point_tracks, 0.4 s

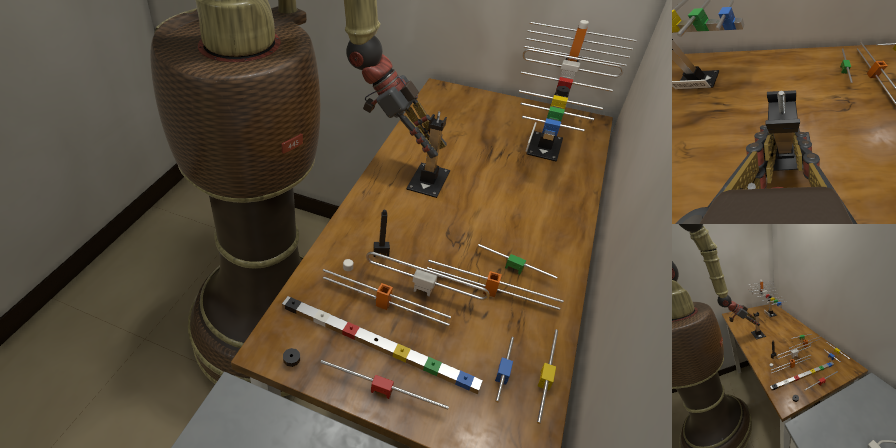R 234 -188 1301, 61 74 28, -43 61 -67, 23. Base. Camera 851, 0 -73 -68
0: (403.0, 105.7, 1.268)
1: (434.3, 140.9, 1.316)
2: (428.8, 150.0, 1.287)
base: (0.000, 0.000, 0.000)

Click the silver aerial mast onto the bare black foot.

0: (402.5, 109.5, 1.275)
1: (433.0, 145.4, 1.319)
2: (428.9, 152.3, 1.297)
